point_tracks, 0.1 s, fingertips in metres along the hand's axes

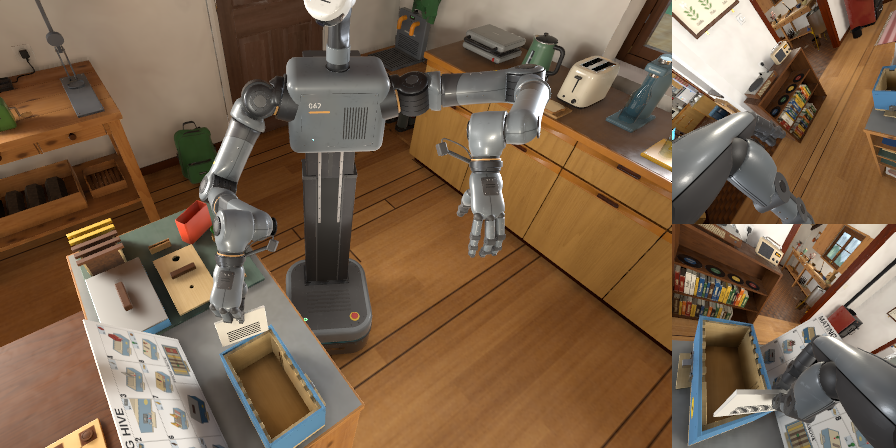R -228 217 928, -2 72 70, -14 69 -71, 0, tips 15 35 124, 24 50 125, 6 45 63, -14 43 56. L 298 15 887, -3 69 73, -9 -73 68, 96, tips 17 13 122, 29 -106 123, 6 -107 125, -18 -107 121. Base. Camera 1088, 3 -69 -73
0: (228.9, 284.8, 0.845)
1: (238.7, 312.4, 0.935)
2: (236.0, 319.8, 0.921)
3 thumb: (0.015, 0.035, 0.124)
4 index: (0.024, 0.050, 0.125)
5 middle: (0.006, 0.045, 0.063)
6 ring: (-0.014, 0.043, 0.056)
10: (485.0, 189.7, 0.800)
11: (460.4, 211.5, 0.927)
12: (477.2, 249.9, 0.848)
13 thumb: (0.017, 0.013, 0.122)
14 index: (0.029, -0.106, 0.123)
15 middle: (0.006, -0.107, 0.125)
16 ring: (-0.018, -0.107, 0.121)
base: (0.000, 0.000, 0.000)

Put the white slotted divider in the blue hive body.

0: (240.2, 298.2, 0.824)
1: (249.2, 325.0, 0.915)
2: (246.3, 332.9, 0.901)
3 thumb: (0.018, 0.048, 0.120)
4 index: (0.023, 0.044, 0.122)
6 ring: (-0.013, 0.043, 0.056)
10: (485.2, 189.6, 0.800)
11: (460.5, 211.5, 0.927)
12: (477.3, 249.9, 0.848)
